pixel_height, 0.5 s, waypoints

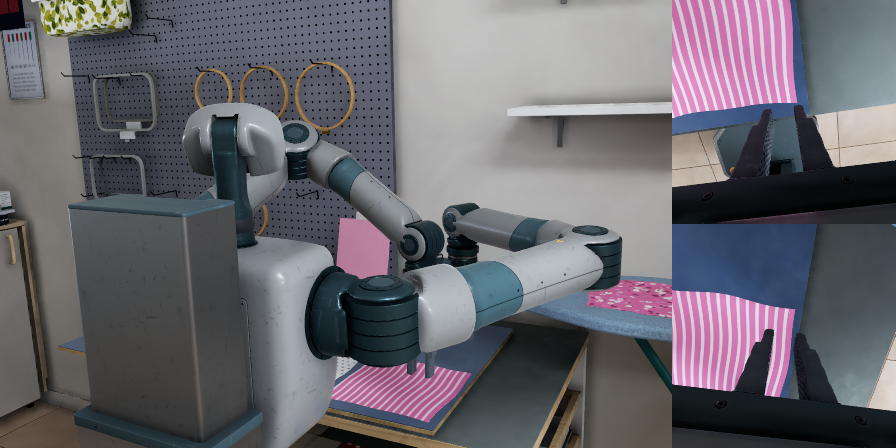R 260 542 1403, -1 100 0, 86 1 -50, 26. L 145 541 1221, -2 100 1, 86 2 -50, 26. Base. Camera 657, -1 20 98, 100 4 0

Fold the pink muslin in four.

R465368030502501501500 L426409030501502501500 B500500500
